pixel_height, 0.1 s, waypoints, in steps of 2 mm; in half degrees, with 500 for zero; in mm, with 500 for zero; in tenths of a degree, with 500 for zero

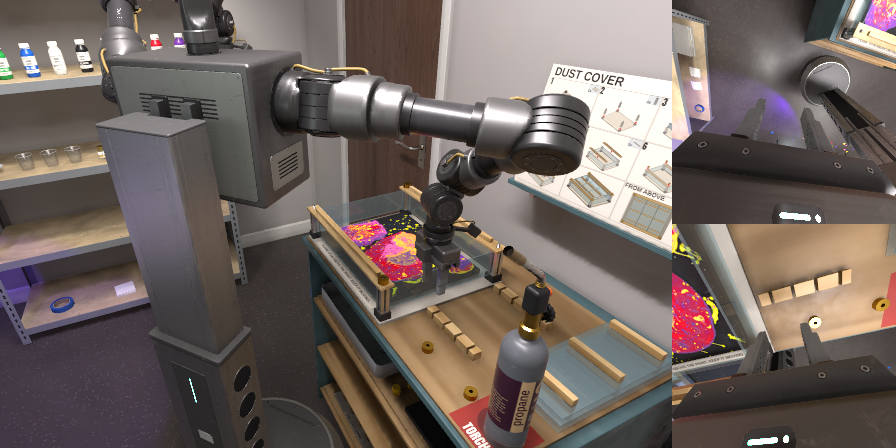R 210 614 817, 0 100 0, 38 0 -92, 46. L -350 284 1394, 0 100 0, 44 0 -90, 50. Base. Camera 1588, -2 48 88, 100 3 0

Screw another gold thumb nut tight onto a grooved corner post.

R431303473500468501500 L228094652500500499500 B500500500
